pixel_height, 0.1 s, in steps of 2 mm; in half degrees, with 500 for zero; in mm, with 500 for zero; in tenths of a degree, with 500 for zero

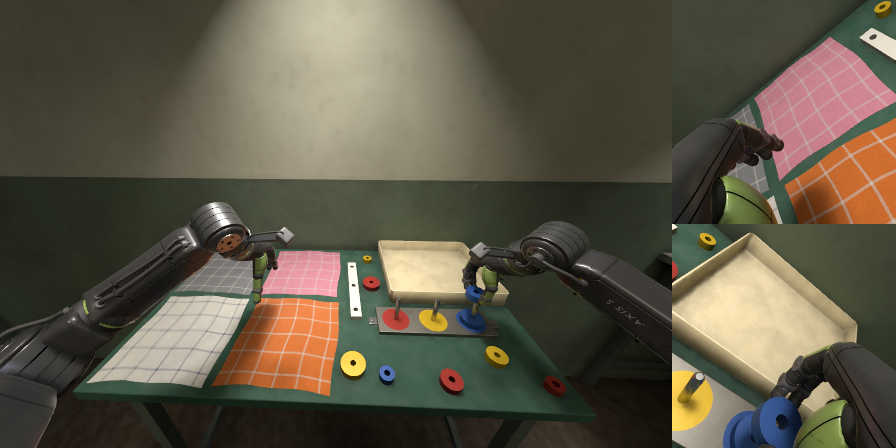R 340 387 417, 0 100 0, 3 0 100, 36, tips 15 20 124, 24 71 125, 6 72 125, -10 43 55, -22 42 51. L -170 359 427, 0 100 0, -4 0 -100, 96, tips 15 12 123, 21 -106 124, 4 -106 125, -13 -107 122, -28 -104 102. Base. Camera 1311, 0 44 90, 100 0 0

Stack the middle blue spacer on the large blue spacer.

R479291459500500500486t502519496i499490498m500491497r499500500l501499501 L265279476500500500500 B500500500
